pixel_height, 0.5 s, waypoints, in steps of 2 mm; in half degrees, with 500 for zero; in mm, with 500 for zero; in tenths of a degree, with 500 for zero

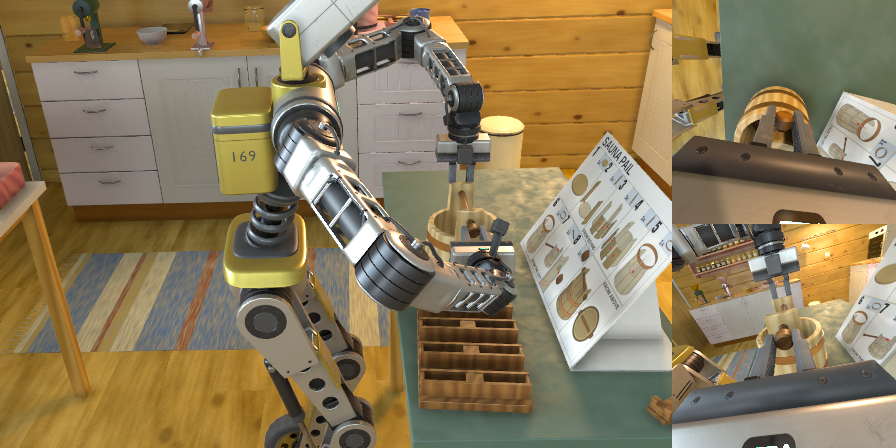R 244 623 1108, 4 2 100, 100 0 -4, 24. L 252 623 1309, 0 100 0, 100 0 -4, 23. Base. Camera 1581, -2 47 88, 100 4 0

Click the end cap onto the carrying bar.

R471228479501500500476 L459188479498500500477 B500500500
